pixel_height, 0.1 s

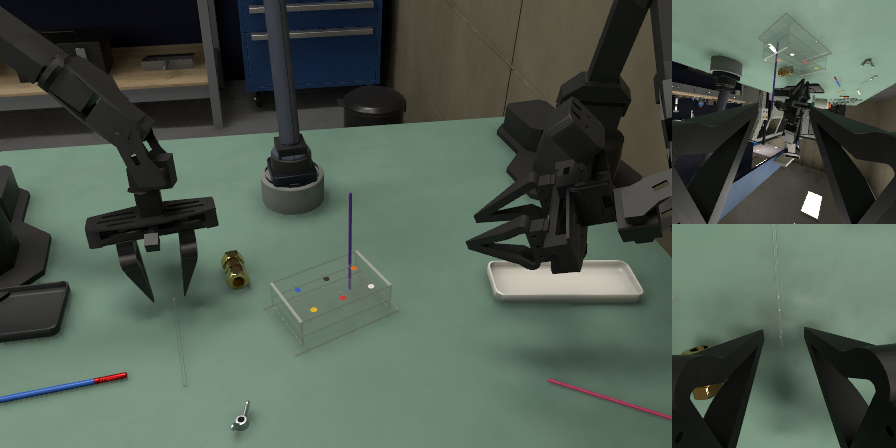R -216 518 584, 7 98 -20, -96 1 -29, 37. L 153 393 537, -84 43 32, -34 4 -94, 46. Camera 552, 0 58 81, 100 1 0

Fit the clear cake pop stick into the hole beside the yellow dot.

R167289048487499495500 L480227159500500500500
